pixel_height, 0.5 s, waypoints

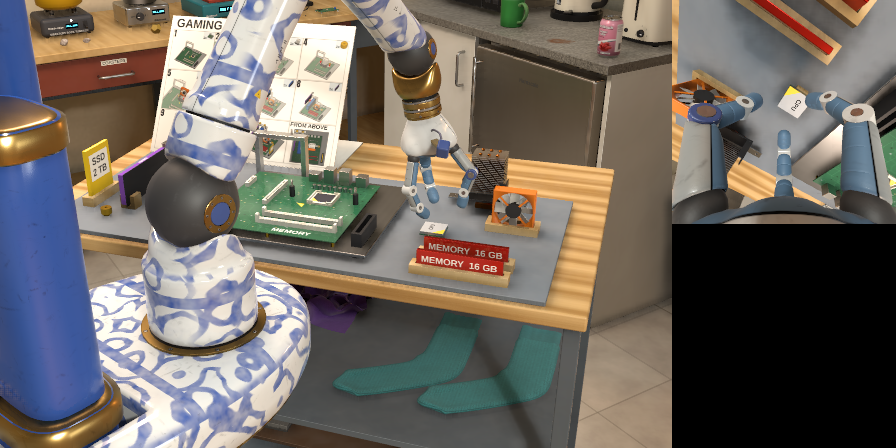R 160 564 1278, 20 98 -6, -92 21 33, 56, tips 0 -36 146, 31 18 147, -31 18 147. Base. Camera 638, -1 43 90, 100 2 0

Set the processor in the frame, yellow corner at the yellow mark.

R438219041500500500501t500500500i500500500m500500500 B500500500
